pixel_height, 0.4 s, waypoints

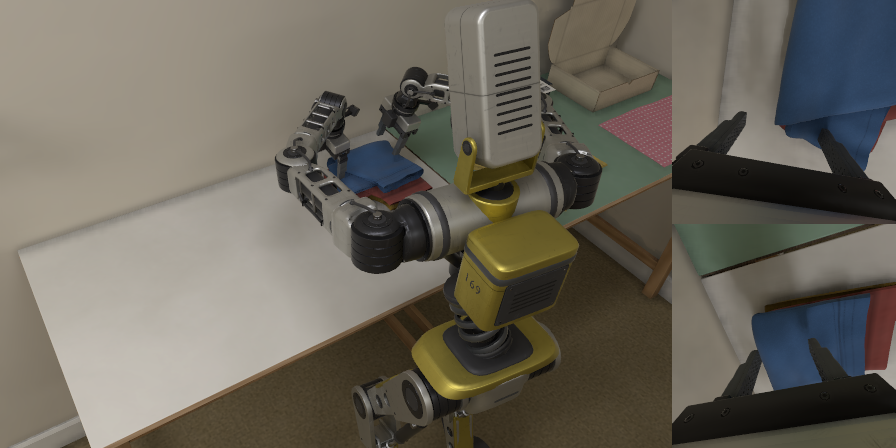R 183 999 1439, -20 96 17, 54 26 -80, 66. L 23 1036 1389, 0 97 23, 55 19 -81, 100. Base. Camera 1100, 3 67 74, 100 -4 0

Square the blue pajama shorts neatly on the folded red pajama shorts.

R399158091494501490488 L329162059 B500500500
